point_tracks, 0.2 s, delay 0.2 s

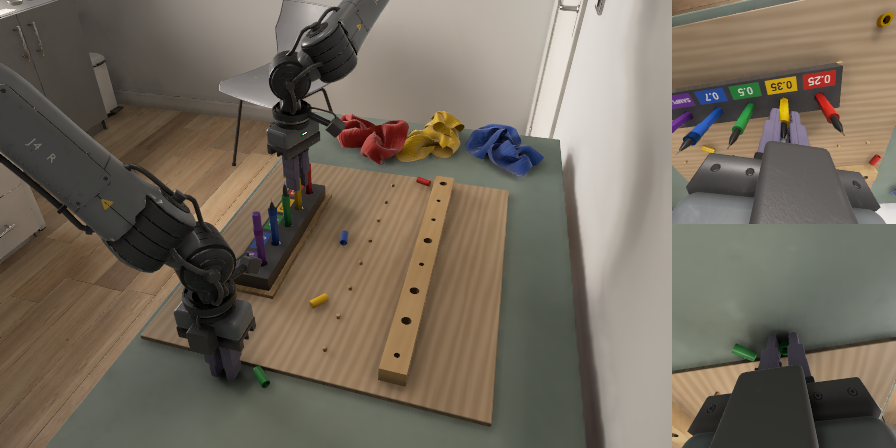R -162 209 758, 2 81 58, -95 -16 25, 15. L -76 -84 1001, 1 81 59, 60 -48 64, 14. Base. Camera 1426, -1 -81 -59
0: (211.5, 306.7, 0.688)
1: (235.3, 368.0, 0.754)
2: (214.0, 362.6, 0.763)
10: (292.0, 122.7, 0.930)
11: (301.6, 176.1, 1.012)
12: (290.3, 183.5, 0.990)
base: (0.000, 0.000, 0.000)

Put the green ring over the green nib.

0: (211.4, 306.6, 0.688)
1: (230.5, 366.7, 0.756)
2: (218.3, 363.5, 0.761)
10: (291.9, 122.7, 0.931)
11: (300.8, 179.3, 1.002)
12: (290.6, 180.5, 0.999)
